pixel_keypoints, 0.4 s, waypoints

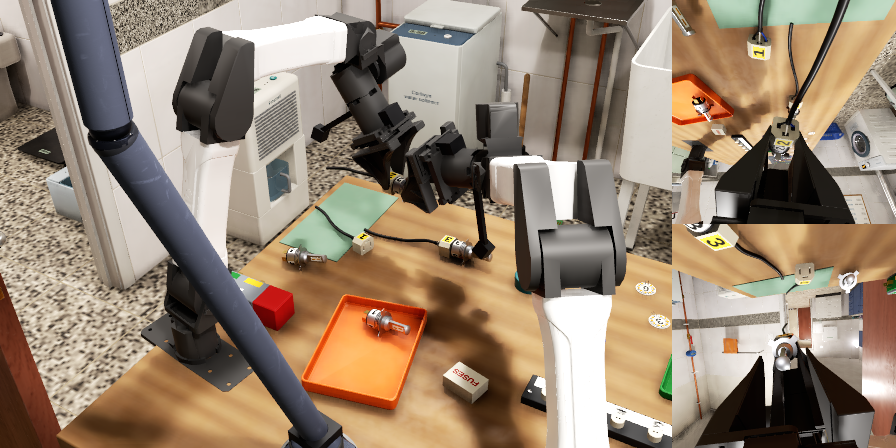R 131 -56 1187, -64 -11 76, -68 54 -49, 54. L 89 -75 1223, 50 83 24, 67 -55 49, 31. Camera 779, -5 -82 -57

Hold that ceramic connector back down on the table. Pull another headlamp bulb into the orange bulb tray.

R627451515579432507562452521 L517335500561420499545440503
